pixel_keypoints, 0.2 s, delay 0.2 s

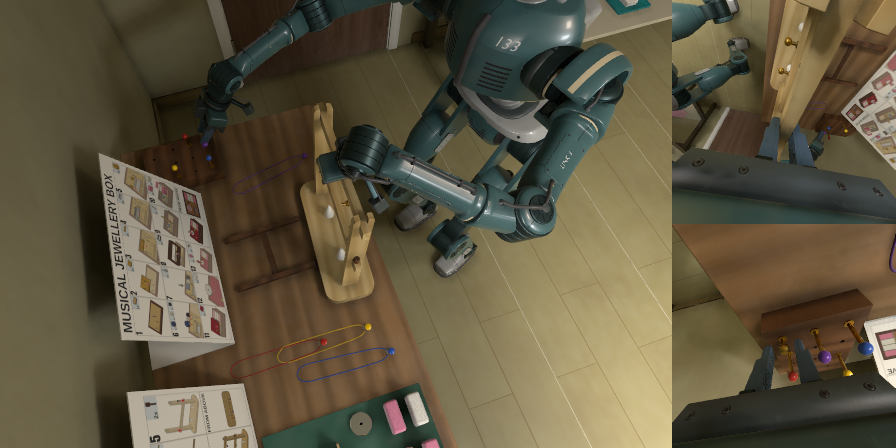R -361 -244 1277, -46 52 72, 30 85 -42, 29. L 13 -104 907, -14 3 99, -95 26 -14, 14. Base. Camera 1097, -2 -44 -90

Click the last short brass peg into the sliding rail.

R379322504365358503368379503 L516412517501428516511424514 B500500500
